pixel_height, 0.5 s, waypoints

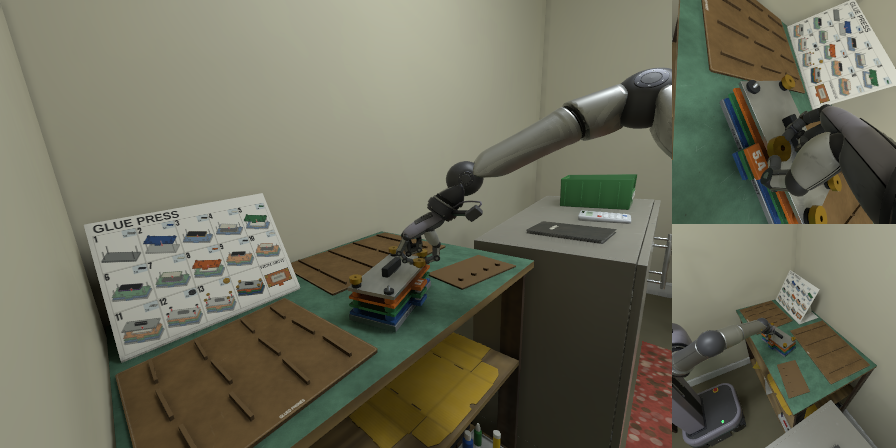R 156 256 614, 1 100 0, -99 1 17, 13, tips 14 21 91, 15 56 92, 5 37 53, -9 36 47. Base. Camera 366, -2 24 97, 100 10 0

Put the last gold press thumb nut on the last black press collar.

R386274116500473501487t500504498i500495498m500500500r500500500 B500500500
